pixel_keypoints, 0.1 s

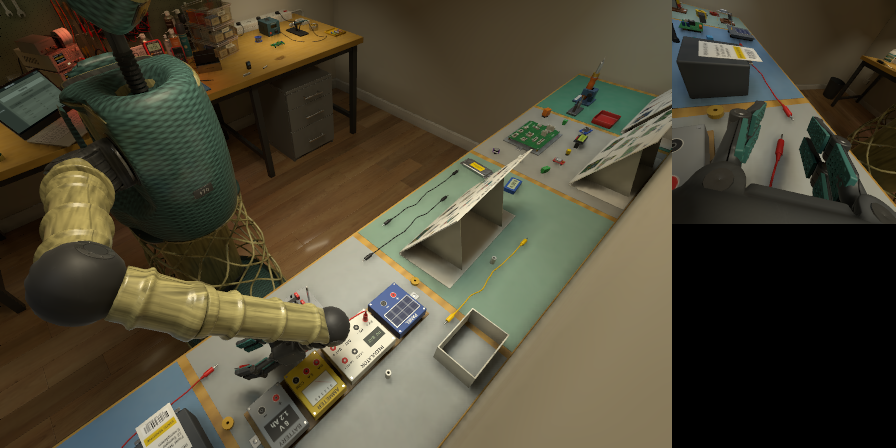R -215 327 831, -88 41 23, -16 -72 68, 56. Base. Camera 893, -3 -68 -73

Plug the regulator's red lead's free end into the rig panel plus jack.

R452675505411723504411678504 B500500500
